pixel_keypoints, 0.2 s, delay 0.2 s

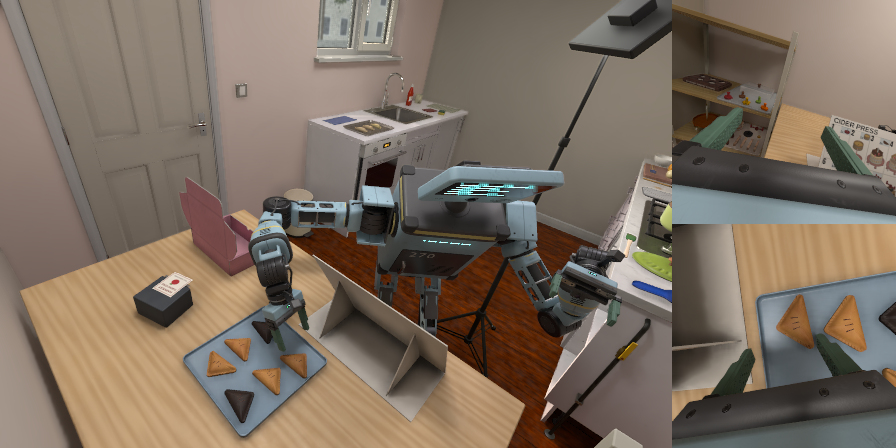R -120 317 935, 23 92 30, -61 38 -69, 86. L 573 190 768, -62 43 -66, -78 -43 45, 110. Base. Camera 850, 10 -84 -54

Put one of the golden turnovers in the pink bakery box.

R445631488471667488446705485 L749578500 B500500500
